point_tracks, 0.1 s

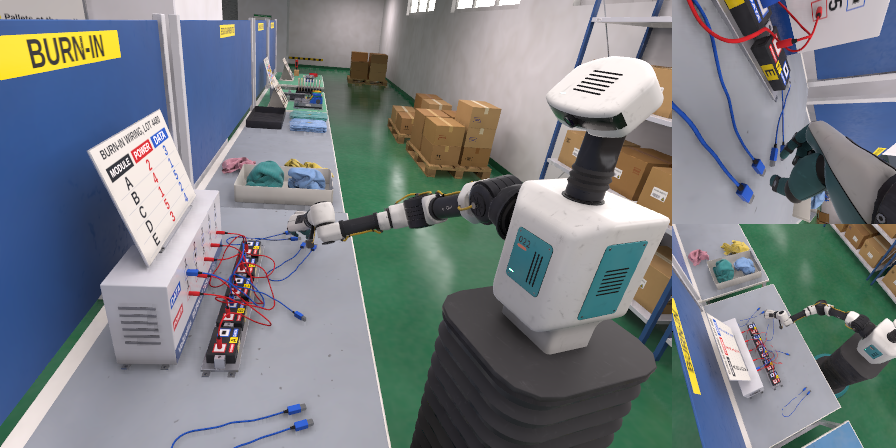R -126 43 1494, 11 42 90, -96 -18 20, 15, tips 15 26 125, 15 68 126, 6 43 74, -10 40 66, -21 39 59. Base. Camera 1619, 8 -89 -44
0: (294.4, 220.8, 1.386)
1: (305.4, 235.5, 1.490)
2: (296.4, 233.7, 1.497)
3: (0.015, 0.026, 0.125)
4: (0.015, 0.068, 0.126)
5: (0.006, 0.043, 0.074)
6: (-0.010, 0.040, 0.066)
7: (-0.021, 0.039, 0.059)
base: (0.000, 0.000, 0.000)

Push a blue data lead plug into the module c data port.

0: (295.4, 225.6, 1.403)
1: (306.2, 239.8, 1.508)
2: (297.3, 238.0, 1.515)
3: (0.015, 0.025, 0.125)
5: (0.006, 0.043, 0.075)
7: (-0.021, 0.039, 0.060)
